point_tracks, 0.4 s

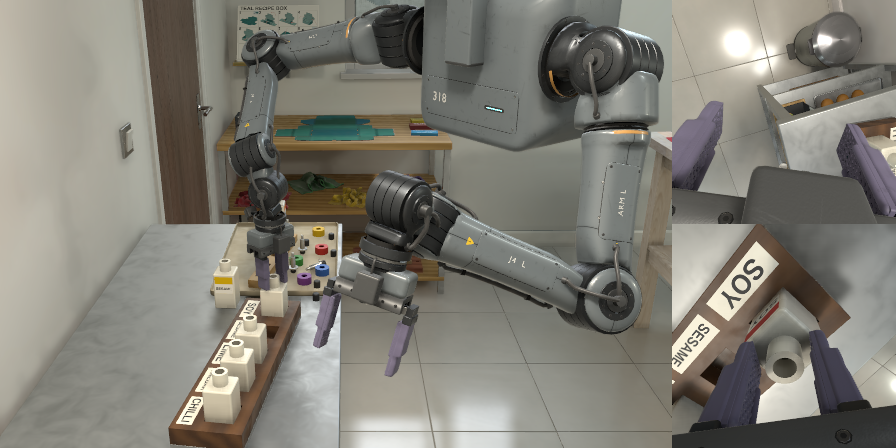R -138 122 1531, 1 93 37, 71 -27 65, 41. L 28 170 935, -26 95 16, -89 -30 33, 94. Camera 1640, -1 -93 -36
0: (269.4, 227.9, 1.488)
1: (261.3, 283.3, 1.512)
2: (282.5, 274.4, 1.551)
10: (379.9, 265.4, 0.915)
11: (318.0, 335.0, 0.954)
12: (395.1, 365.7, 0.916)

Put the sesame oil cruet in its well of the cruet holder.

0: (262.4, 215.1, 1.491)
1: (254.5, 270.5, 1.515)
2: (275.8, 262.0, 1.555)
10: (379.9, 265.3, 0.915)
11: (317.9, 335.0, 0.954)
12: (395.1, 365.7, 0.916)
